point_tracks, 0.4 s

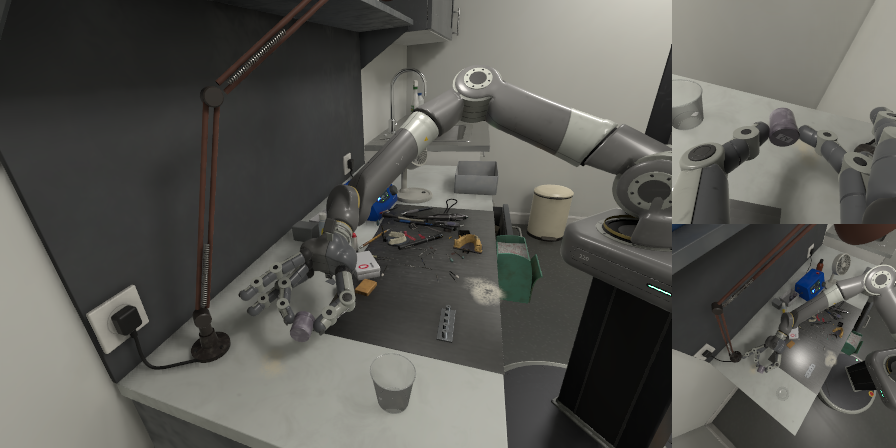R -52 161 577, -29 73 -62, -96 -20 21, 33, tips 0 -29 176, 30 105 171, 0 27 178, -30 105 171. Camera 1285, -8 -91 -42
0: (326.1, 260.4, 0.652)
1: (319.4, 319.3, 0.572)
2: (291.0, 311.5, 0.583)
3: (0.000, -0.029, 0.176)
4: (0.030, 0.105, 0.171)
5: (0.000, 0.027, 0.178)
6: (-0.030, 0.105, 0.171)

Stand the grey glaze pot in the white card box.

0: (319.6, 233.8, 0.685)
1: (322.2, 290.5, 0.623)
2: (302.1, 288.4, 0.623)
3: (0.000, -0.024, 0.175)
5: (0.000, 0.021, 0.177)
